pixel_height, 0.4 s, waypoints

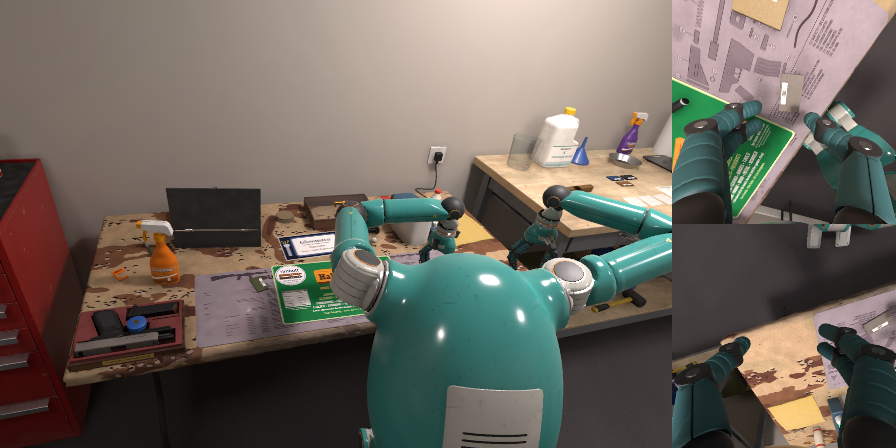R 659 752 1016, 0 100 0, -100 0 -2, 76, tips 0 -47 146, 12 46 147, -12 46 147. L 399 843 1072, 0 100 1, 63 1 -77, 46, tips 0 31 144, 12 -32 146, -12 -32 146. Base. Camera 943, 5 54 84, 100 -9 0

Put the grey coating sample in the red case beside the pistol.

R528264191500500500501t500500500i500499501m500500500 L434277071500504500504t500503501i500499500m500499500
